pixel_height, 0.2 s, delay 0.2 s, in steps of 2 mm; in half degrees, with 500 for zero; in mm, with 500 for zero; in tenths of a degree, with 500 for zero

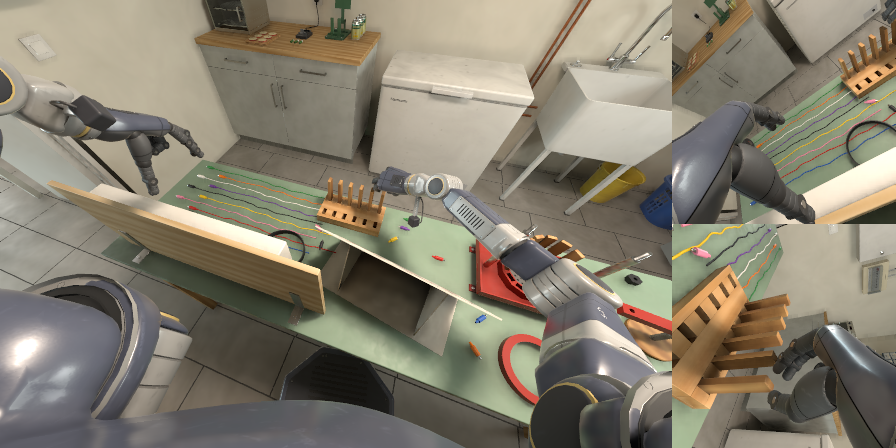R 168 556 546, 5 81 59, -93 -17 32, 19, tips 15 30 125, 23 64 126, 7 64 126, -10 40 66, -21 39 60. L -319 298 350, 0 100 0, -33 0 -95, 96, tips 15 12 123, 23 -106 124, 6 -106 125, -10 -40 66, -21 -39 60. Base. Camera 1470, 0 81 58, 100 0 0

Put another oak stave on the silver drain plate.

R384191451500500500501t500500500i500500500m500500500r500500500l500501499 L175168586500500500500t500500500i500500500m500500500l500500500 B500500500
